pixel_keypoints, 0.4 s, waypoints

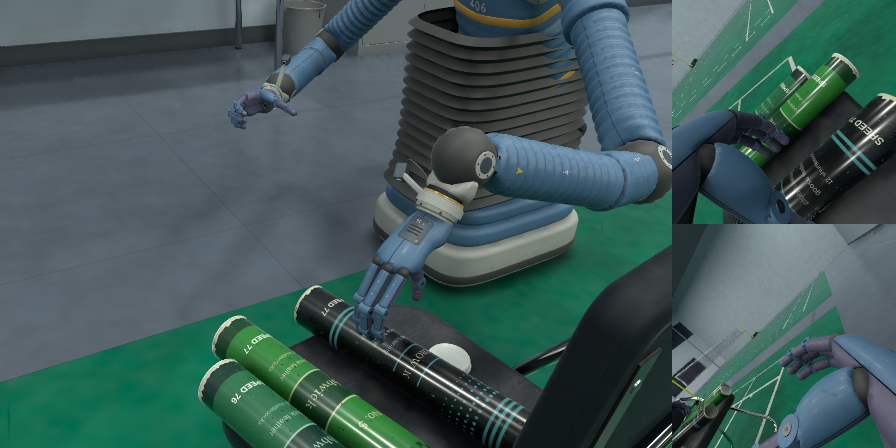R -163 -264 1596, 38 49 -78, -92 14 -36, 108, tips 15 -20 141, 23 103 142, 6 103 142, -11 104 137. L 81 122 942, -6 86 51, 67 -34 66, 102, tips 15 17 141, 23 -100 142, 6 -100 142, -10 -101 137. Camera 1080, 7 -86 -50

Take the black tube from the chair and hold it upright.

R418310500459332501405338499t500500500i500500500m500500500r500500500 L565526502579606500529660504t500500500i500500500m500500500r500500500
